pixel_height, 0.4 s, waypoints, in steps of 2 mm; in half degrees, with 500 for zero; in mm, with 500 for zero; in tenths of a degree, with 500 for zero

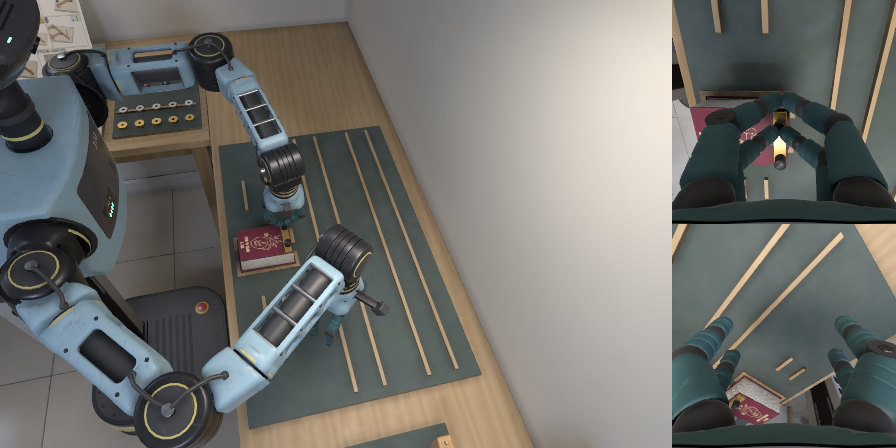R 40 780 343, 0 100 0, -53 0 -85, 93, tips 19 -55 131, 19 55 131, -19 55 131, -19 -55 131. L -81 819 599, -5 98 19, 97 1 23, 0, tips 19 5 131, 19 -9 130, -19 -13 129, -19 3 129. Base. Camera 1711, 4 82 58, 100 -5 0

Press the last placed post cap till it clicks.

R336311466500500500499i500500500m500500500r500500500 L284217455502500500500t500499499i500503498m500502501r500499500 B500500500
